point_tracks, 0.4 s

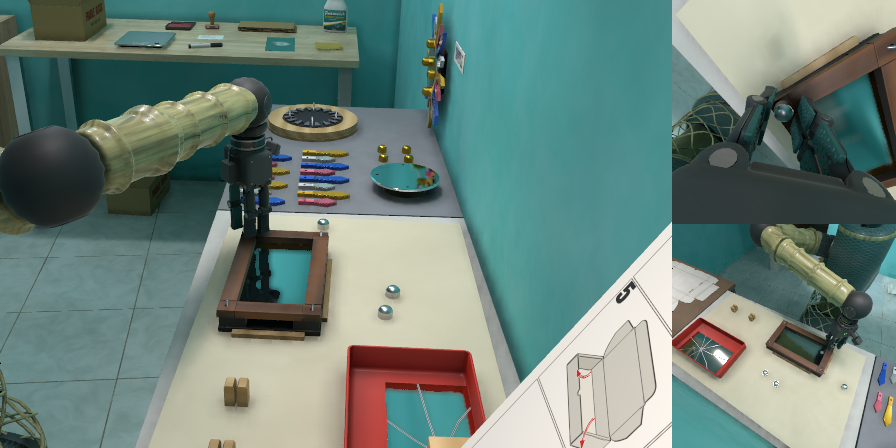R -161 -5 1358, -3 89 46, 64 37 -68, 32. Base. Camera 694, 3 -89 -45
0: (247.1, 161.0, 1.304)
1: (241.3, 215.6, 1.376)
2: (256.6, 225.6, 1.341)
base: (0.000, 0.000, 0.000)

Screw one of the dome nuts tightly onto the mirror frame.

0: (246.9, 161.0, 1.304)
1: (246.7, 216.2, 1.374)
2: (250.8, 225.0, 1.342)
